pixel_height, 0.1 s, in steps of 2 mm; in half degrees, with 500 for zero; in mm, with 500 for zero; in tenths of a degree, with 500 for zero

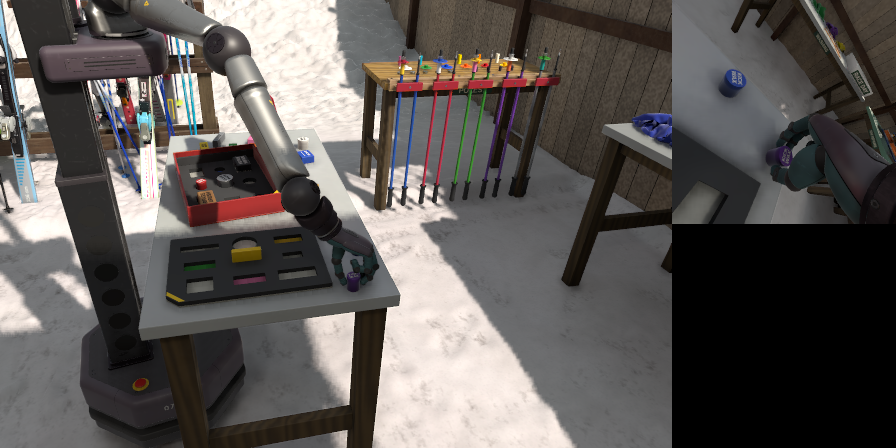R 57 663 850, 4 98 -17, 97 0 25, 27, tips 15 25 124, 24 67 125, 6 66 125, -10 40 66, -21 39 60. Base. Camera 1471, 1 52 85, 100 -3 0

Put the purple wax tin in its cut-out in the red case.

R353277404500500500496t500499500i500495500m500498500r500500500l500500500 B500500500
